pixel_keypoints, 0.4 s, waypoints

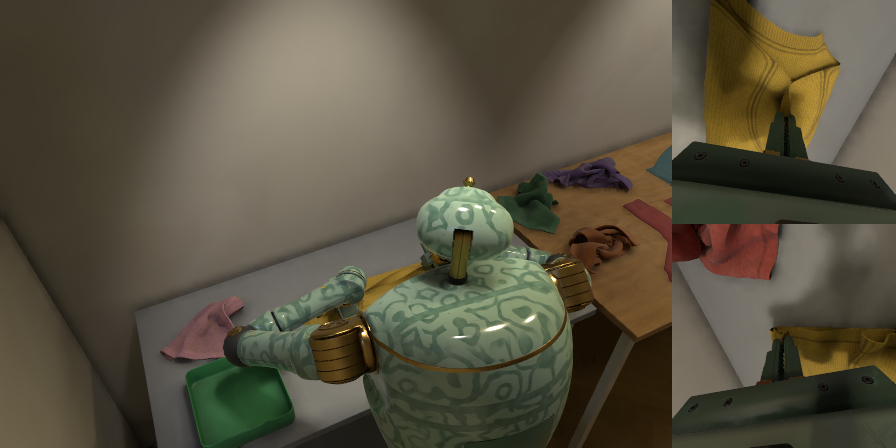R 275 125 1577, -17 35 92, 37 89 -27, 4. L 4 234 1451, -15 41 90, -38 -86 33, 4. Base. Camera 1152, -6 -76 -64

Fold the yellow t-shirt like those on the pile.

R602537501586552501592569496 L506602500499616500504635494 B500500500
